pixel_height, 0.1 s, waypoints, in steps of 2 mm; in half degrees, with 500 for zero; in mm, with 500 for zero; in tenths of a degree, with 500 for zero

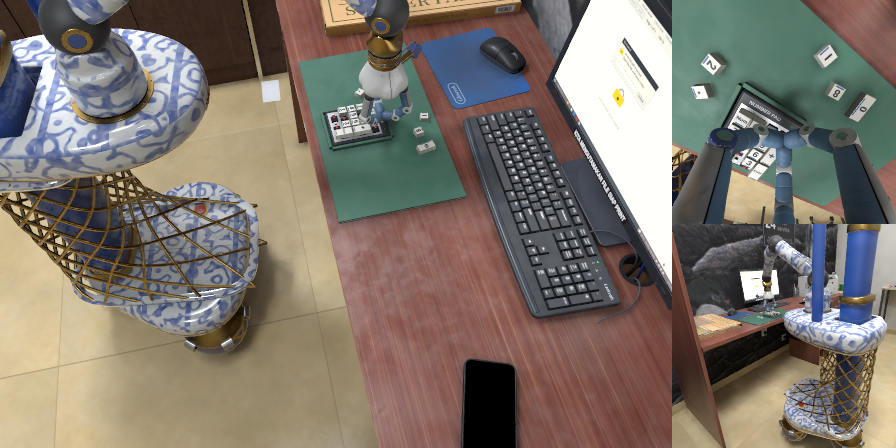R 54 874 785, -1 100 -1, 28 0 -96, 0, tips 0 -8 133, 7 4 133, -7 4 133. Base. Camera 1672, -4 85 52, 100 4 0

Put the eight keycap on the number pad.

R415124393500491500521t500489499i509505499m491505499 B500500500
